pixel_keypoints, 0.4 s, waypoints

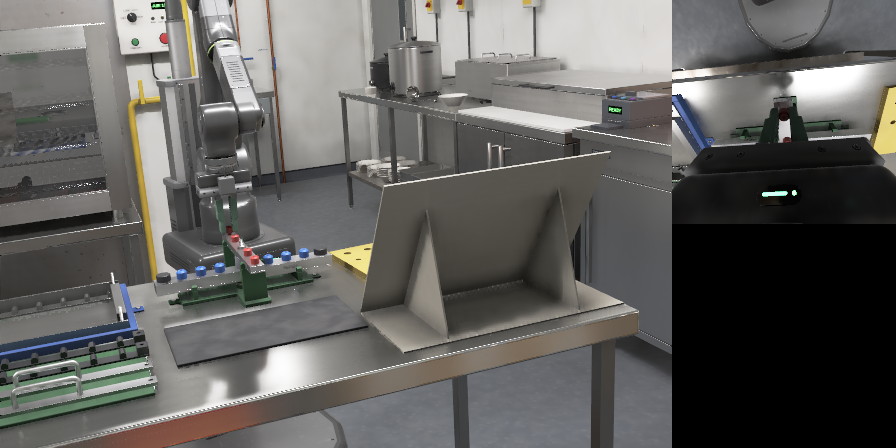R -229 5 1657, 8 96 25, 94 -16 30, 14. Base. Camera 524, -8 -96 -26

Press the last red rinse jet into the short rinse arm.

R386423501383507500402502502 B500500500
